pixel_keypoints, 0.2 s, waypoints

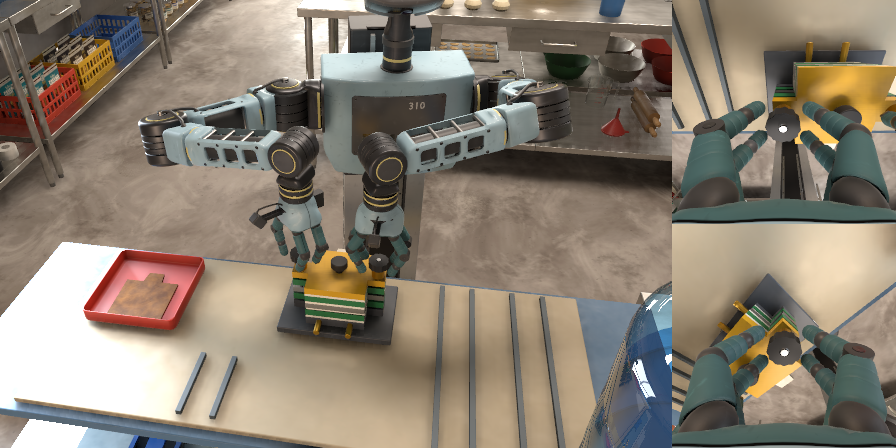R -67 55 1141, 1 79 61, -57 -50 65, 38, tips 18 -27 131, 19 27 131, -19 27 131, -19 -26 131. L 78 69 1121, 1 79 61, -98 -10 15, 38, tips 19 27 131, 19 -27 131, -19 -27 131, -19 27 131. Base. Camera 897, -1 -79 -61

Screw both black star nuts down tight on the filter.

R460465500477545512450538488t500500499i500500500m500500499r500499500 L543476500526563486555546515t500501500i500499500m500500500r500500500 B500500500
